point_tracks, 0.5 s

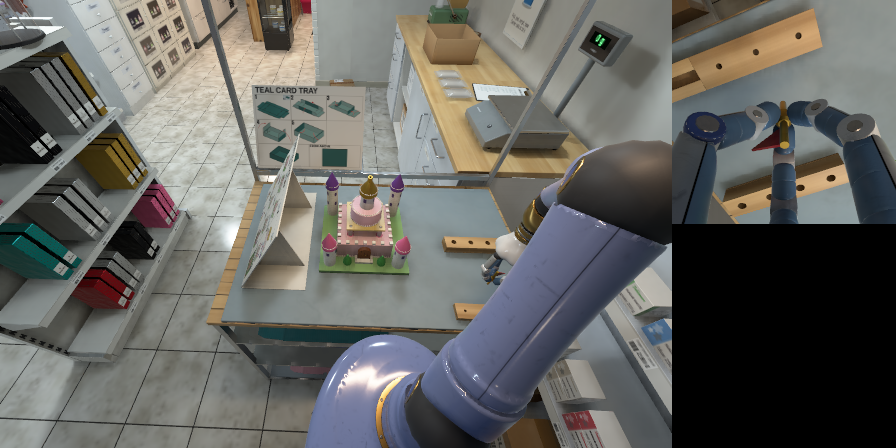R 405 136 694, -10 71 69, -61 -60 52, 6, tips 0 -12 146, 10 6 147, -9 5 146. Base. Camera 757, 0 -64 -77
0: (519.1, 245.4, 0.611)
1: (496.9, 279.5, 0.687)
2: (487.5, 272.3, 0.701)
3: (0.000, -0.012, 0.146)
4: (0.010, 0.006, 0.147)
5: (-0.009, 0.005, 0.146)
base: (0.000, 0.000, 0.000)

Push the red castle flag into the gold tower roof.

0: (481.7, 207.7, 0.600)
1: (462.7, 245.0, 0.681)
2: (456.3, 239.9, 0.691)
3: (0.000, -0.001, 0.140)
4: (-0.004, -0.003, 0.138)
5: (0.003, -0.003, 0.138)
